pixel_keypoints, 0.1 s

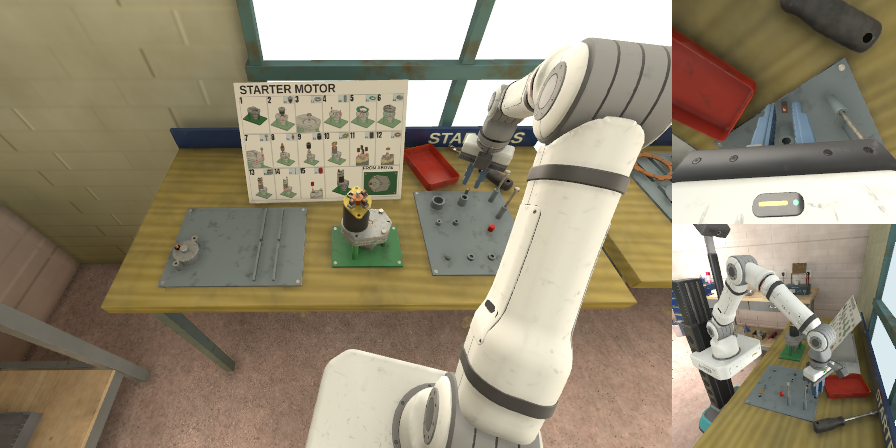R 368 -115 806, 0 62 79, 87 39 -31, 20. Camera 605, 0 -61 -79

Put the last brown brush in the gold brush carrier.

R651383505626434504640441505
